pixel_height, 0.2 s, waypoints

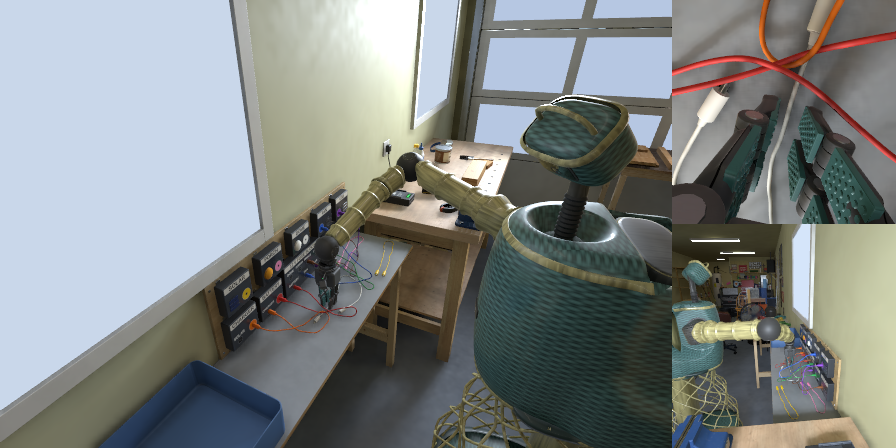R -48 915 1078, 0 100 -1, -88 1 47, 20. Base. Camera 942, -1 48 88, 100 2 0

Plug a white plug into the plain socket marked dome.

R328301018500500500500 B500500500
